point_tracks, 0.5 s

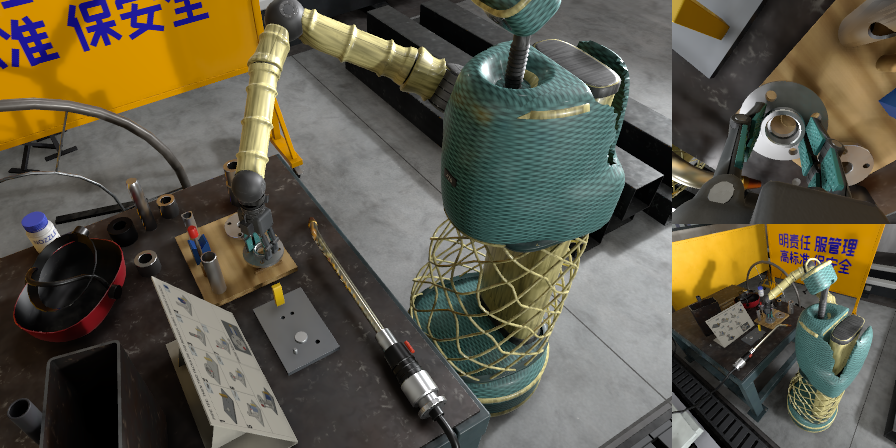R -214 64 1552, 5 70 71, -84 -36 42, 57. Base. Camera 1226, -6 -71 -71
0: (254.2, 215.7, 1.467)
1: (271.2, 250.3, 1.536)
2: (250.6, 240.4, 1.568)
base: (0.000, 0.000, 0.000)

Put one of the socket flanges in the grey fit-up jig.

0: (263.8, 226.5, 1.358)
1: (279.3, 263.4, 1.428)
2: (261.8, 252.0, 1.460)
